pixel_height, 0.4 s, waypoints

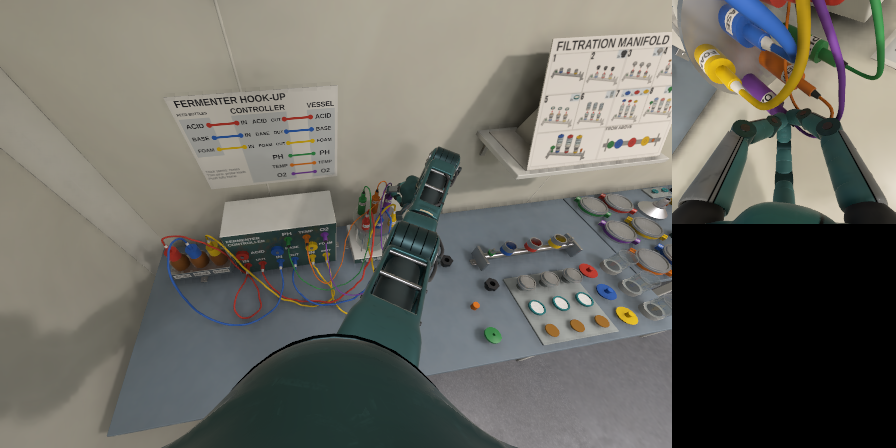R 191 595 601, -36 66 66, -28 -75 60, 0, tips 0 -4 152, 10 6 154, -9 5 154. Base. Camera 870, 0 79 62, 100 0 0

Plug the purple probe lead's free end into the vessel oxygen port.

R392195259496500500499t500508496i486492492m513493492 B500500500
